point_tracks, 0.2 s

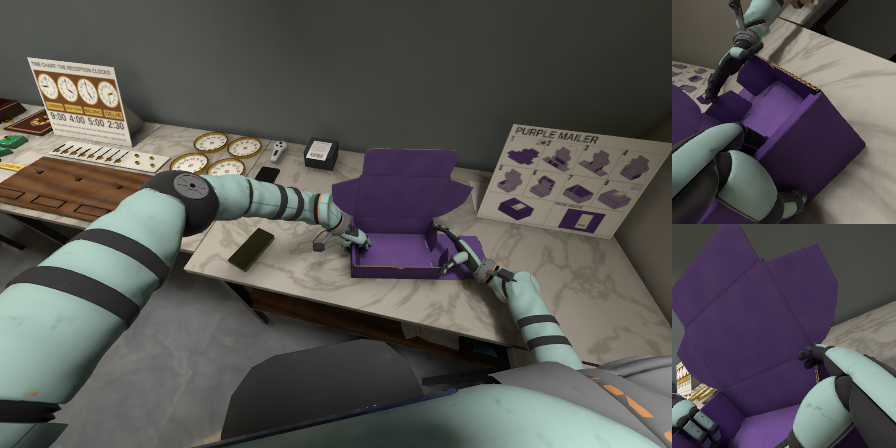R 267 68 615, -98 1 19, 9 -83 55, 81, tips 15 -31 89, 18 110 89, 3 111 91. L 54 82 671, -1 60 80, -100 -2 0, 19, tips 13 -26 103, 17 -57 104, 4 -58 103. Base. Head -10 49. Camera 615, 1 -60 -80
0: (480.5, 248.1, 0.592)
1: (435.1, 264.9, 0.587)
2: (429.7, 232.1, 0.642)
3: (0.015, -0.031, 0.089)
4: (0.018, 0.110, 0.089)
5: (0.003, 0.111, 0.091)
10: (356.8, 226.8, 0.575)
11: (346.7, 250.1, 0.671)
12: (359.7, 250.4, 0.671)
13: (0.013, -0.026, 0.103)
14: (0.017, -0.057, 0.104)
15: (0.004, -0.058, 0.103)
base: (0.000, 0.000, 0.000)
head: (-0.171, 0.858)

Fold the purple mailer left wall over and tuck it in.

0: (478.5, 249.6, 0.601)
1: (433.8, 266.0, 0.595)
2: (428.7, 233.2, 0.648)
3: (-0.007, -0.028, 0.088)
4: (0.018, 0.110, 0.090)
5: (-0.001, 0.109, 0.092)
10: (356.7, 226.8, 0.578)
11: (349.7, 250.1, 0.674)
12: (356.3, 250.2, 0.674)
13: (0.017, -0.058, 0.087)
14: (0.016, -0.033, 0.094)
15: (0.004, -0.050, 0.101)
